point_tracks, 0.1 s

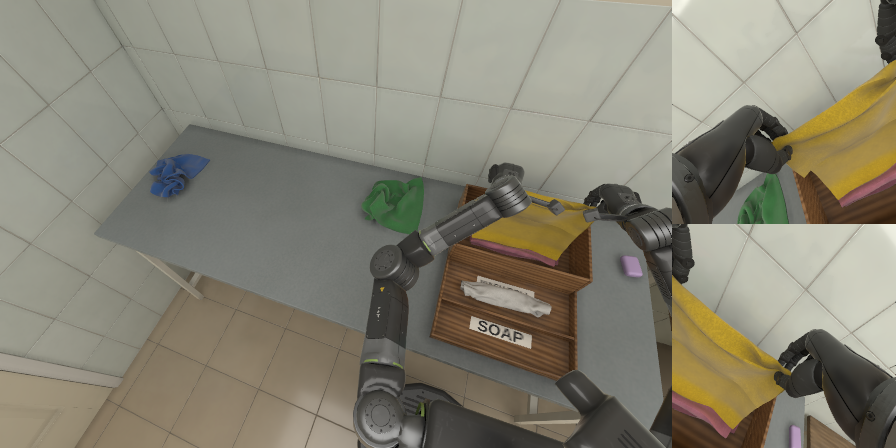R 665 -40 842, 14 26 95, 23 -95 23, 5, tips 16 39 123, 21 59 126, 4 58 125, -13 53 122, -27 55 109. L 468 -94 894, 21 28 94, -39 90 -18, 4, tips 16 -42 121, 21 -60 125, 4 -62 125, -13 -57 122, -27 -59 109. Base. Camera 1010, -7 -53 -84
0: (621.1, 191.6, 0.727)
1: (588.5, 212.3, 0.839)
2: (589.0, 203.5, 0.845)
3: (0.016, 0.039, 0.123)
4: (0.021, 0.059, 0.126)
5: (0.004, 0.058, 0.125)
6: (-0.013, 0.053, 0.122)
7: (-0.027, 0.055, 0.109)
10: (516.9, 170.7, 0.782)
11: (501.9, 193.1, 0.892)
12: (504.4, 185.6, 0.896)
13: (0.016, -0.042, 0.121)
14: (0.021, -0.060, 0.125)
15: (0.004, -0.062, 0.125)
16: (-0.013, -0.057, 0.122)
17: (-0.027, -0.059, 0.109)
base: (0.000, 0.000, 0.000)

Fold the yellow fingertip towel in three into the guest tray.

0: (618.3, 192.4, 0.738)
1: (586.5, 210.5, 0.851)
2: (587.0, 203.4, 0.855)
3: (0.017, 0.052, 0.118)
4: (0.020, 0.049, 0.122)
5: (0.004, 0.055, 0.124)
10: (515.9, 171.4, 0.792)
11: (501.4, 191.9, 0.904)
12: (503.6, 185.6, 0.907)
13: (0.016, -0.050, 0.119)
14: (0.020, -0.053, 0.122)
15: (0.004, -0.058, 0.123)
17: (-0.027, -0.060, 0.109)
